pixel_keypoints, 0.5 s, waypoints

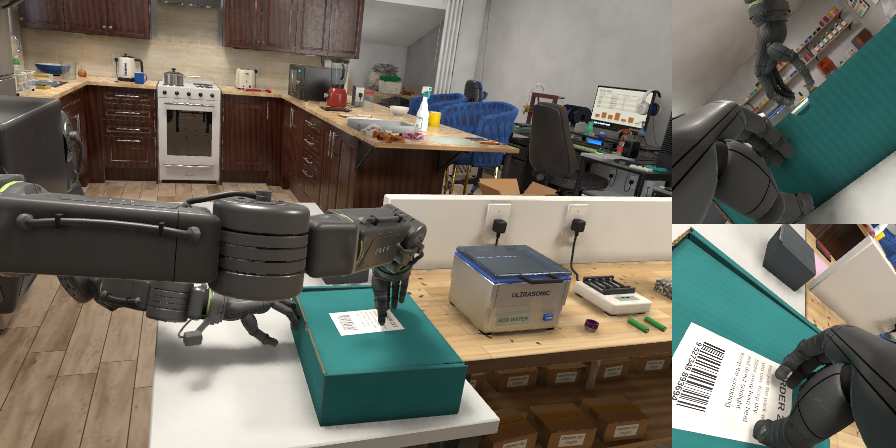R 79 151 884, 0 95 31, 6 -31 95, 38, tips 13 14 105, 18 64 105, 3 65 105, -11 65 102, -23 66 92. L -93 191 896, 58 70 41, -78 63 2, 34, tips 13 -16 105, 18 -62 105, 3 -63 105, -11 -63 102, -23 -64 92. Base. Camera 1302, 9 -95 -31

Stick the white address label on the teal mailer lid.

R552540507551648504550622509t500500500i500500500m500500500r500499500l500500500 L402594500436673500457646500t500500500i500500500m500499500r500500500l500500500 B500500500
